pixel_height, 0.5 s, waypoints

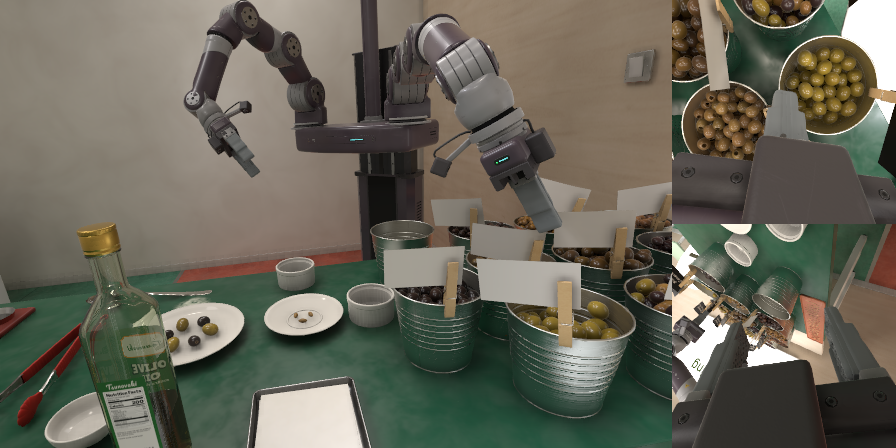R -223 106 920, 60 68 -42, -7 57 82, 72. L 272 158 472, 45 88 -17, -54 12 -83, 0. Camera 376, -2 29 96, 100 7 0

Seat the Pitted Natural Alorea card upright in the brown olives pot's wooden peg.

R249163270 L546221217500500500500
